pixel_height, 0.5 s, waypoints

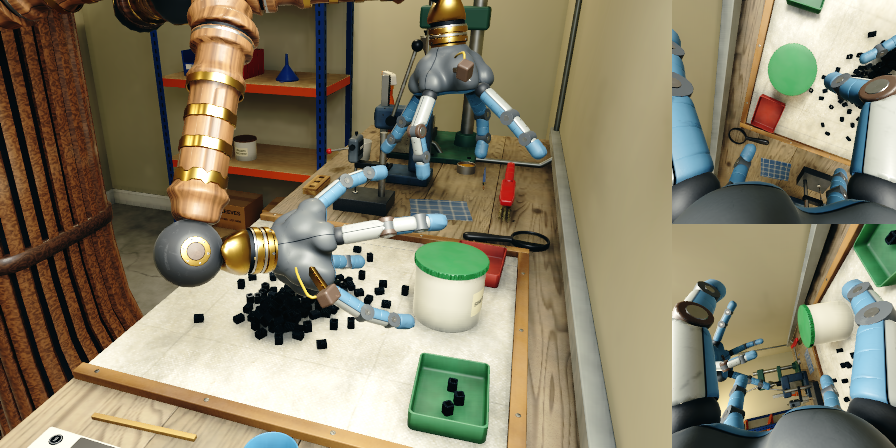R 79 339 690, 90 16 41, -41 62 67, 195, tips 0 -110 179, 109 0 179, 0 109 179, -109 0 179. L 198 262 861, 11 99 -13, -71 -1 -71, 149, tips 0 84 179, 146 0 157, 0 -84 179, -144 0 160. Camera 526, 0 41 91, 100 -1 0

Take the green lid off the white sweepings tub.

R389245186500500500500t500500500i500500500m500500500r500500500 L454158263500500500501t500501500i501500500m500500500r497500497
